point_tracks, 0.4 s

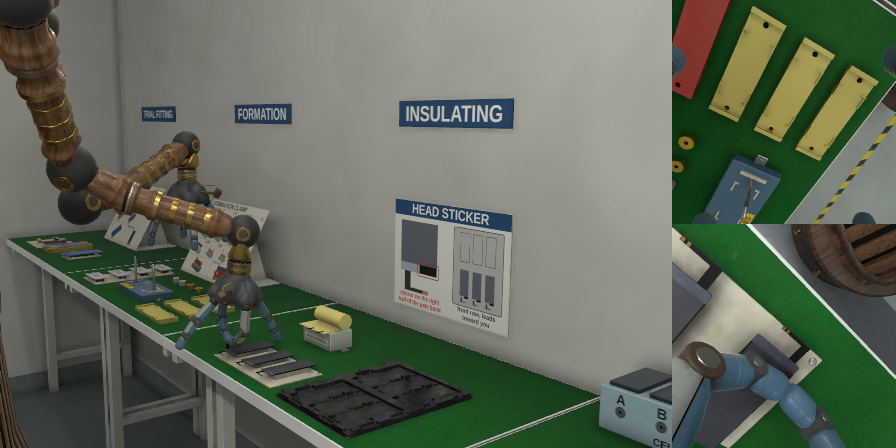R -261 295 1776, -13 98 15, -57 -20 80, 0, tips 0 -8 162, 131 0 168, 0 8 163, -132 0 168. L -445 45 2171, 0 99 15, 34 14 -93, 195, tips 0 110 179, 110 0 179, 0 -110 179, -110 0 179. Camera 591, 0 -99 -15
0: (234.6, 295.4, 1.758)
1: (231.0, 343.6, 1.768)
2: (227.3, 340.9, 1.784)
3: (0.000, -0.008, 0.162)
4: (0.131, 0.000, 0.168)
5: (0.000, 0.008, 0.163)
6: (-0.132, 0.000, 0.168)
10: (186.7, 198.4, 2.153)
11: (193.3, 243.9, 2.071)
12: (182.7, 232.5, 2.271)
13: (0.000, 0.110, 0.179)
14: (0.110, 0.000, 0.179)
15: (0.000, -0.110, 0.179)
16: (-0.110, 0.000, 0.179)

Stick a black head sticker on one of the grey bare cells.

0: (233.4, 297.0, 1.742)
1: (231.9, 345.8, 1.753)
2: (226.9, 342.0, 1.774)
3: (0.000, -0.014, 0.162)
4: (0.144, 0.000, 0.159)
5: (0.000, 0.014, 0.162)
6: (-0.146, 0.000, 0.158)
10: (186.5, 198.4, 2.153)
11: (193.2, 243.9, 2.071)
12: (182.6, 232.4, 2.271)
